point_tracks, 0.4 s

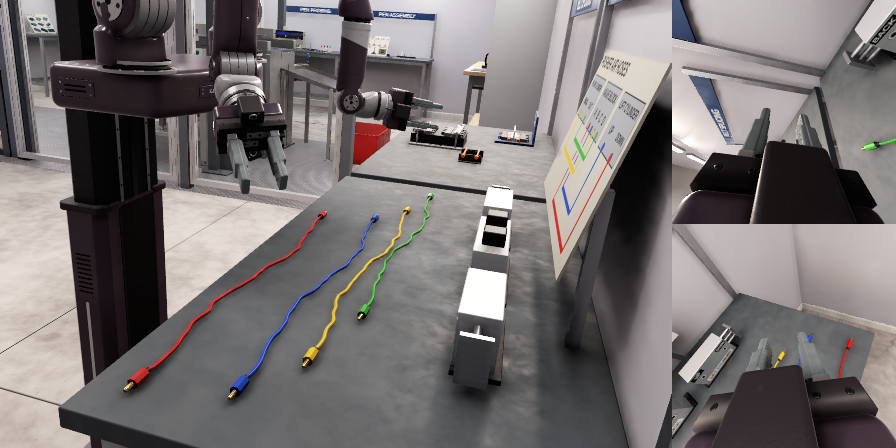R -97 -60 759, 28 79 -55, -95 12 -30, 39. L 246 -270 1426, 97 13 22, -19 94 28, 39. Base. Camera 449, 6 -94 -34
0: (245.2, 115.9, 0.825)
1: (283.8, 175.4, 0.768)
2: (240.1, 179.9, 0.750)
10: (387.9, 106.9, 1.400)
11: (430.6, 126.8, 1.434)
12: (436.2, 103.3, 1.418)
base: (0.000, 0.000, 0.000)

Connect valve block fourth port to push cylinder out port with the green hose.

0: (267.9, 122.7, 0.842)
1: (301.0, 184.0, 0.783)
2: (260.3, 187.4, 0.770)
10: (395.2, 110.8, 1.406)
11: (434.2, 130.1, 1.457)
12: (437.3, 108.1, 1.454)
